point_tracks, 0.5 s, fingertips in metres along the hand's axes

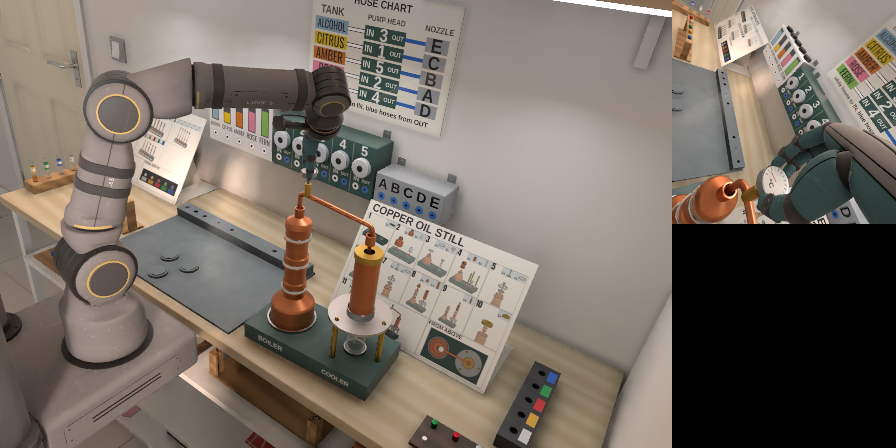R -52 -106 1002, -12 86 50, -6 -51 86, 25, tips 13 20 104, 20 58 105, 5 58 105. Base. Camera 1590, 9 -87 -49
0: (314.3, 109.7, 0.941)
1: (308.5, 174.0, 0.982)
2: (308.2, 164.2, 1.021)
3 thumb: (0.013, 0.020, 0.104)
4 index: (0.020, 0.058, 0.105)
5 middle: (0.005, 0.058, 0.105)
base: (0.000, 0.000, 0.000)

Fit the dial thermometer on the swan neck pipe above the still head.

0: (314.0, 114.1, 0.946)
1: (308.3, 176.3, 0.993)
2: (308.0, 169.6, 1.019)
3 thumb: (0.014, 0.032, 0.101)
4 index: (0.019, 0.052, 0.104)
5 middle: (0.005, 0.052, 0.103)
